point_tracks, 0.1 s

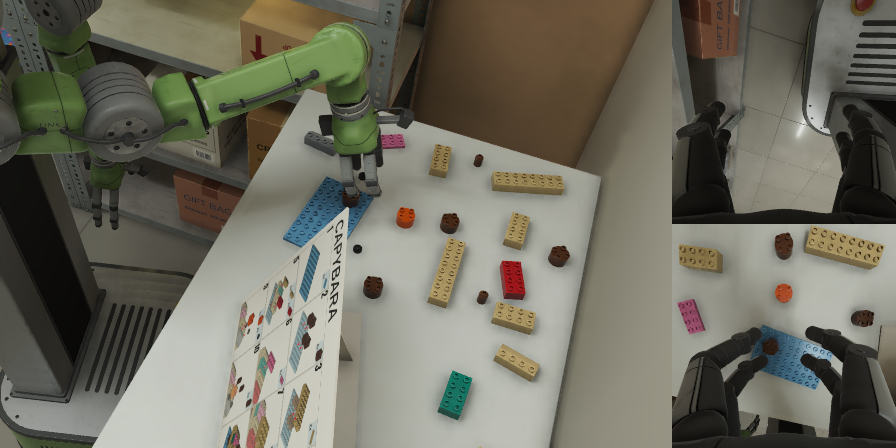R 50 -79 1214, 18 62 77, -8 78 -61, 48, tips 18 -32 147, 18 32 147, -18 28 147, -18 -28 146. L -506 -65 1697, -12 50 86, -11 85 -51, 126, tips 18 74 147, 18 -74 147, -18 -74 147, -18 74 147. Base. Camera 1815, 6 -61 -79
0: (353.6, 121.7, 1.122)
1: (366.4, 159.3, 1.235)
2: (364.1, 190.4, 1.193)
3: (0.018, -0.032, 0.147)
4: (0.018, 0.032, 0.147)
5: (-0.018, 0.028, 0.147)
6: (-0.018, -0.028, 0.146)
10: (106.7, 165.0, 1.594)
11: (105.6, 221.8, 1.660)
12: (122.1, 168.6, 1.734)
13: (0.018, 0.074, 0.147)
14: (0.018, -0.074, 0.147)
15: (-0.018, -0.074, 0.147)
16: (-0.018, 0.074, 0.147)
base: (0.000, 0.000, 0.000)

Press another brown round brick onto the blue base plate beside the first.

0: (358.6, 125.9, 1.102)
1: (373.6, 169.3, 1.209)
2: (362.2, 196.4, 1.172)
3: (0.018, -0.029, 0.147)
4: (0.018, 0.029, 0.146)
5: (-0.018, 0.029, 0.147)
6: (-0.018, -0.029, 0.146)
10: (106.9, 165.1, 1.594)
11: (105.8, 221.8, 1.660)
12: (122.2, 168.6, 1.734)
